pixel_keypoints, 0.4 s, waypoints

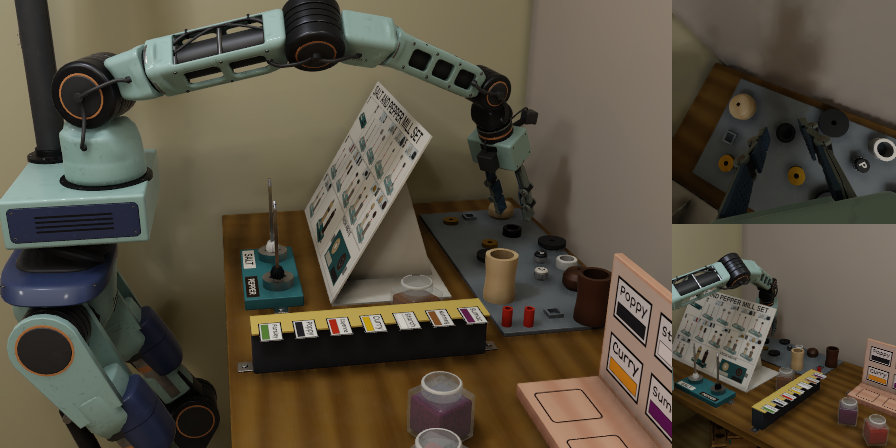R 349 -35 1543, 31 72 61, 72 24 -65, 51. Base. Camera 599, -1 -93 -36

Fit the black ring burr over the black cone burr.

R661429509658491508689503508
